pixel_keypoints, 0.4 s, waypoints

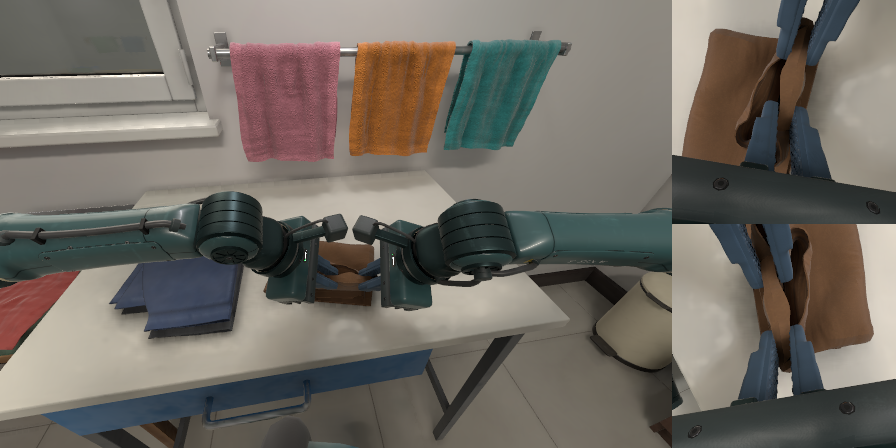R 52 92 439, -42 38 82, 5 -90 44, 12. L -11 89 442, 48 41 78, -5 90 -44, 12. Base. Camera 1189, 0 -80 -60

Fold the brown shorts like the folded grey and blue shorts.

R576590515529616522529593513 L448580514492614521493589512 B500500500
